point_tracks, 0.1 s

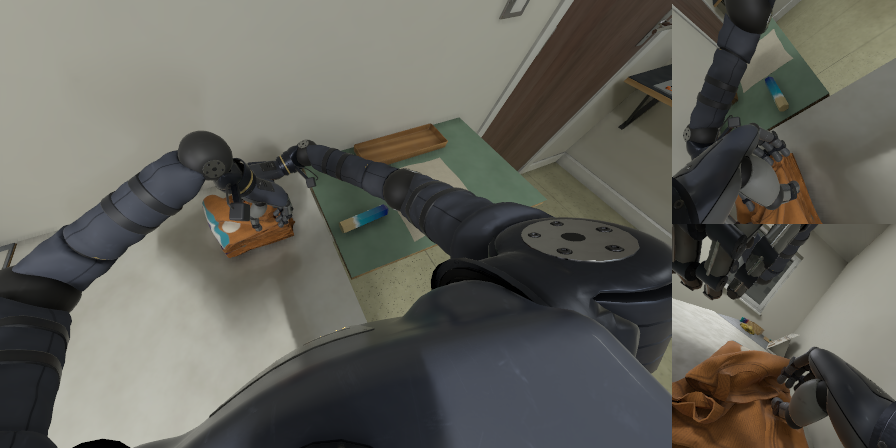R -262 -75 664, -59 63 51, -68 -4 -73, 22, tips 15 31 123, 21 66 125, 4 68 125, -13 69 122, -28 71 109. L -158 0 536, -27 61 75, -83 25 -50, 37, tips 15 -21 124, 21 -73 125, 4 -73 126, -13 -73 122, -28 -75 110. Base. Head -25 60. Camera 639, 0 -50 -87
0: (264.1, 167.0, 0.603)
1: (253.4, 198.4, 0.680)
2: (239.9, 196.7, 0.649)
3: (0.015, 0.031, 0.123)
4: (0.021, 0.066, 0.125)
5: (0.004, 0.068, 0.125)
6: (-0.013, 0.069, 0.122)
7: (-0.028, 0.071, 0.109)
10: (272.2, 186.2, 0.447)
11: (257.2, 225.8, 0.522)
12: (280.4, 219.9, 0.551)
13: (0.015, -0.021, 0.124)
14: (0.021, -0.073, 0.125)
15: (0.004, -0.073, 0.126)
16: (-0.013, -0.073, 0.122)
17: (-0.028, -0.075, 0.110)
base: (0.000, 0.000, 0.000)
head: (-0.437, 1.049)

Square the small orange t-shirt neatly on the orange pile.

0: (261.0, 169.6, 0.604)
1: (251.3, 200.8, 0.682)
2: (235.7, 199.0, 0.647)
3: (0.015, 0.025, 0.124)
4: (0.021, 0.068, 0.125)
10: (272.1, 186.3, 0.447)
11: (257.0, 225.8, 0.522)
12: (280.4, 219.9, 0.551)
13: (0.015, -0.020, 0.124)
14: (0.021, -0.072, 0.125)
15: (0.004, -0.072, 0.125)
16: (-0.013, -0.072, 0.122)
17: (-0.028, -0.074, 0.110)
